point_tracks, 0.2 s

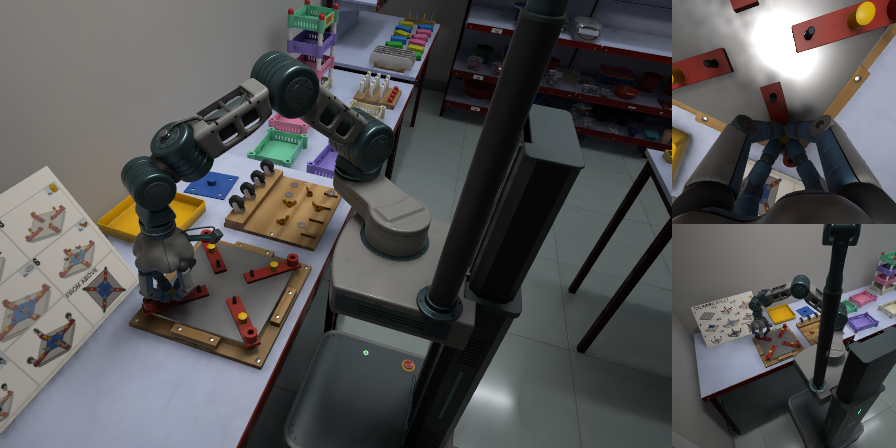R -331 133 894, -9 77 63, -53 50 -68, 10, tips 0 -14 156, 15 0 157, 0 15 157, -15 0 157. Base. Camera 754, 9 -77 -63
0: (161.7, 245.3, 0.818)
1: (177.0, 284.6, 0.905)
2: (165.3, 293.6, 0.884)
3: (0.000, -0.014, 0.156)
4: (0.015, 0.000, 0.157)
5: (0.000, 0.015, 0.157)
6: (-0.015, 0.000, 0.157)
base: (0.000, 0.000, 0.000)

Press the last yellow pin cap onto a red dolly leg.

0: (162.7, 250.1, 0.826)
1: (175.9, 290.1, 0.909)
2: (168.2, 296.1, 0.895)
3: (0.000, 0.018, 0.133)
4: (-0.032, 0.000, 0.113)
5: (0.000, -0.032, 0.113)
6: (0.032, 0.000, 0.113)
